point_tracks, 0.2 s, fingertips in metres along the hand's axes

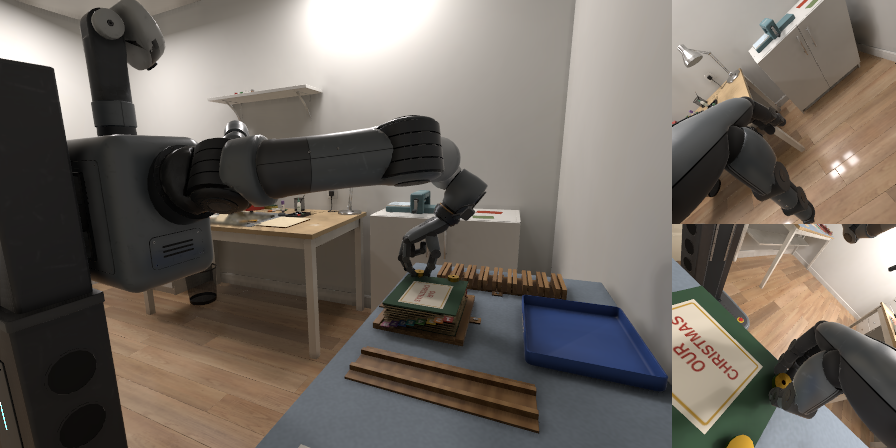R 204 113 845, 3 98 18, -96 -2 27, 17, tips 17 29 123, 25 61 125, 6 64 124, -13 40 59. L -235 -104 1187, 3 98 19, -51 18 -84, 96, tips 17 13 122, 29 -106 123, 6 -107 125, -18 -107 121. Base. Camera 348, -3 -98 -19
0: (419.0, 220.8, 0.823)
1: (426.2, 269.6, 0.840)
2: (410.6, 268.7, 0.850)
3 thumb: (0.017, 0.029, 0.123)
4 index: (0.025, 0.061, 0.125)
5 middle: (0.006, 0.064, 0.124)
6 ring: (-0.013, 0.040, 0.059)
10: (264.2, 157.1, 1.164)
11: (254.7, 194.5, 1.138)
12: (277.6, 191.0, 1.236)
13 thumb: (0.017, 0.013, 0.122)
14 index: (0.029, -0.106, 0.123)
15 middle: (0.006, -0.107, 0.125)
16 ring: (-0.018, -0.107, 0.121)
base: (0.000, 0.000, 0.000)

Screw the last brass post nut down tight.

0: (419.0, 221.0, 0.823)
1: (422.3, 270.1, 0.837)
2: (414.3, 268.4, 0.852)
3 thumb: (0.018, 0.040, 0.120)
4 index: (0.025, 0.055, 0.123)
5 middle: (0.006, 0.057, 0.122)
6 ring: (-0.013, 0.041, 0.058)
10: (264.3, 157.0, 1.165)
11: (254.8, 194.4, 1.139)
12: (277.7, 190.9, 1.236)
